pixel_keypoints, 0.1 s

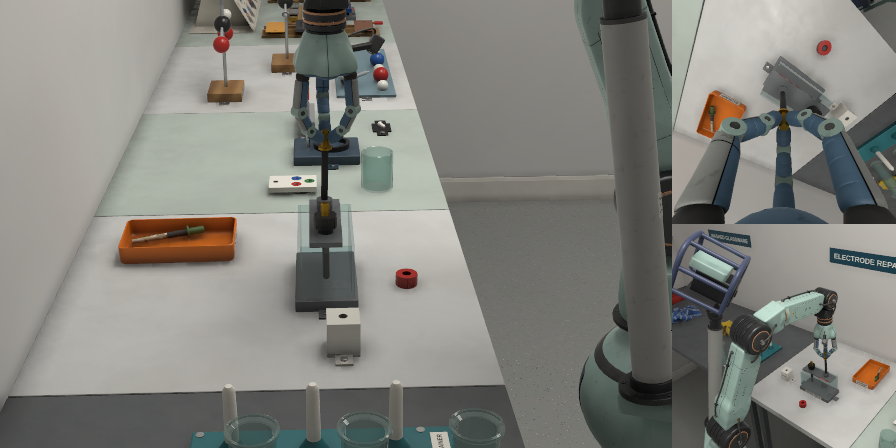R -15 -132 1444, 1 91 42, 11 41 -90, 7, tips 0 -11 146, 9 5 147, -11 6 146. Base. Camera 706, -1 -91 -41

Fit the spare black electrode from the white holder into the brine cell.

R487259506488375503489382508t500508496i489492493m510495494 B500500500
